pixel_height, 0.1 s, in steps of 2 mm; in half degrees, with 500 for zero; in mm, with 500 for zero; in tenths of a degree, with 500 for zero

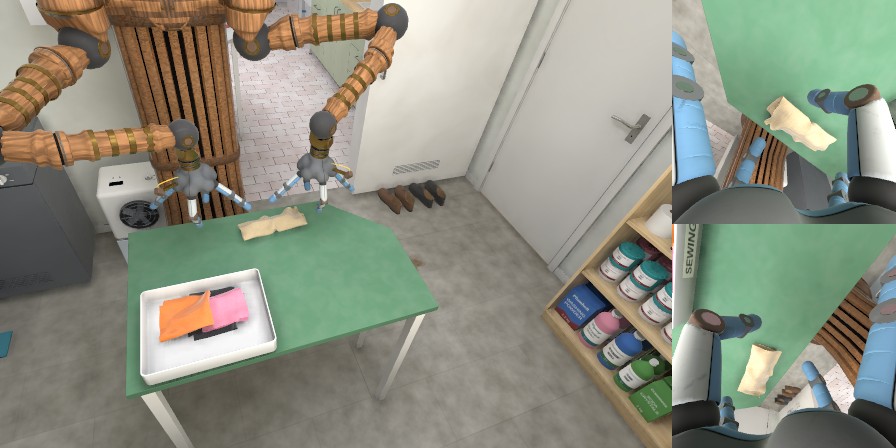R -352 873 897, 3 100 1, -5 -1 100, 92, tips 0 -56 179, 146 0 157, 0 56 179, -146 0 157. L 3 870 997, -5 100 -1, 37 1 -93, 95, tips 0 58 179, 144 0 159, 0 -57 179, -146 0 158. Base. Camera 1860, 7 70 71, 100 -9 0

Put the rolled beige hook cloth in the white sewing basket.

R209211487499494501501t500500500i500500500m500500500r500500500 L308196487500515496501t500500500i502500498m500500500r500500500 B500500500
